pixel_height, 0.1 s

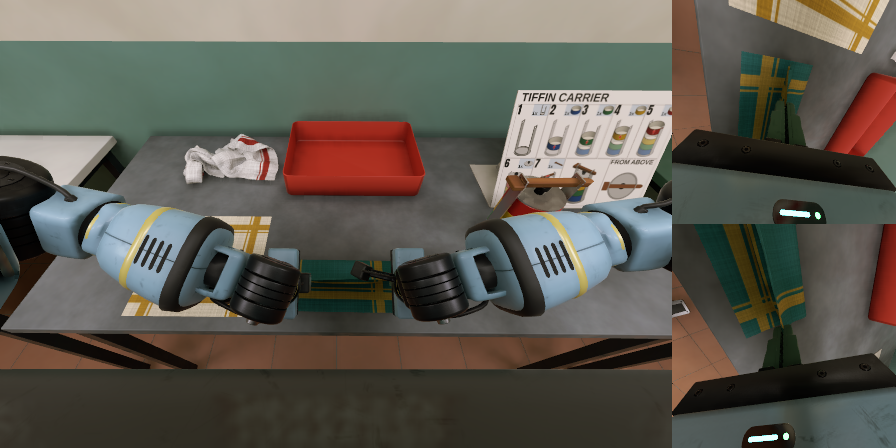R 121 490 237, 0 89 46, 0 -46 89, 2. L -89 490 239, 0 88 48, 1 -48 88, 2. Base. Head 0 52. Camera 562, 0 79 62, 100 0 0

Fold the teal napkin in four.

R393288054508500500498 L293287053508500499498 B500500500
